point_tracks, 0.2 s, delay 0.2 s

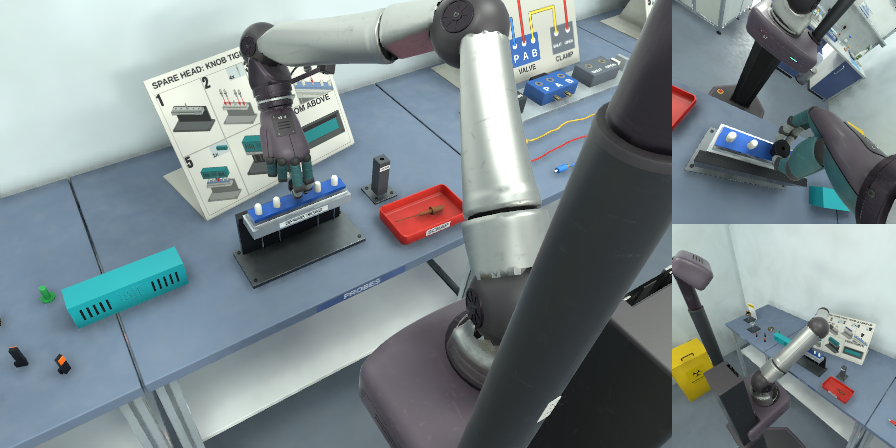R -70 -74 951, -1 70 72, 33 68 -66, 21, tips 15 28 124, 25 63 125, 6 65 125, -10 43 56, -22 42 51. Base. Camera 1657, 1 -70 -71
0: (292.7, 126.3, 0.865)
1: (292.9, 174.9, 0.964)
2: (299.3, 189.1, 0.937)
3: (0.015, 0.028, 0.124)
4: (0.025, 0.063, 0.125)
5: (0.006, 0.065, 0.125)
6: (-0.010, 0.043, 0.056)
7: (-0.022, 0.042, 0.051)
base: (0.000, 0.000, 0.000)

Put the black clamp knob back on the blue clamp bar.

0: (292.4, 126.2, 0.866)
1: (300.8, 178.7, 0.958)
2: (290.2, 185.5, 0.945)
3: (0.015, 0.043, 0.120)
4: (0.023, 0.057, 0.123)
5: (0.005, 0.057, 0.122)
6: (-0.010, 0.043, 0.055)
7: (-0.021, 0.041, 0.052)
